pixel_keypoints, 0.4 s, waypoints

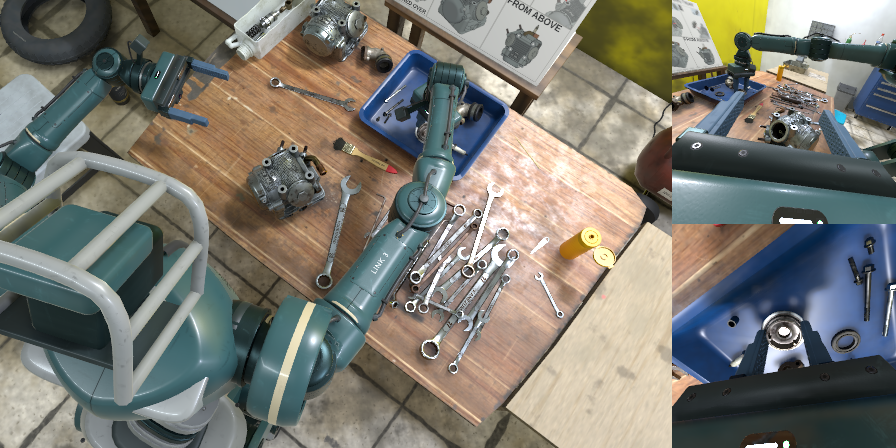R 213 -216 1202, 0 30 95, -58 -78 24, 42. L -240 -245 1009, 95 30 -7, -31 90 -30, 97. Base. Camera 1098, 2 -31 -95

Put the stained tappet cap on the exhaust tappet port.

R603300454597357460583331457 L324288506375337513388287502 B500500500
